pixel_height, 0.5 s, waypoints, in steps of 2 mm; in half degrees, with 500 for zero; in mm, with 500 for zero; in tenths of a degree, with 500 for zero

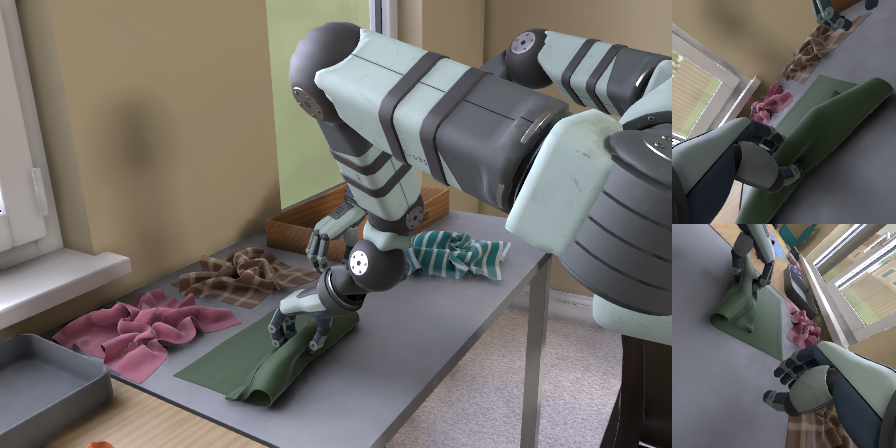R -21 432 1004, -9 100 -4, -88 -10 -47, 19, tips 13 23 104, 18 55 105, 3 55 105, -11 56 102. L -67 457 793, -17 98 9, 84 19 -50, 17, tips 13 -28 103, 18 -56 105, 3 -58 104, -10 -56 102. Base. Camera 1223, -1 33 94, 100 4 0

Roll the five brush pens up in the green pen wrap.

R333269395500500500499t500500500i500500500m500499500r500500500 L301345383500500499497t500500501i500503499m500501499r500504500 B500500500
